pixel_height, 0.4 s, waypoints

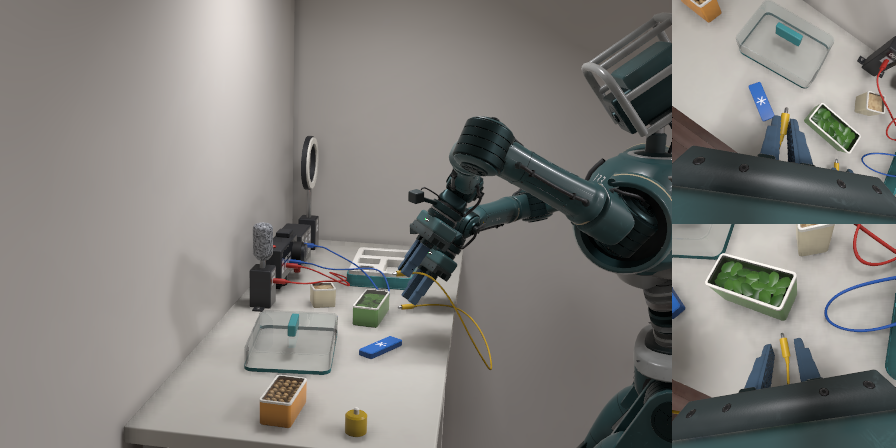R 185 636 1849, -55 81 -19, -31 0 95, 29. L 155 514 1669, -55 83 -14, -24 1 97, 11. Base. Camera 666, 1 25 97, 100 -2 0

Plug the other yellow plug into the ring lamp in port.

R410302014500500500500 L405268152500500500490
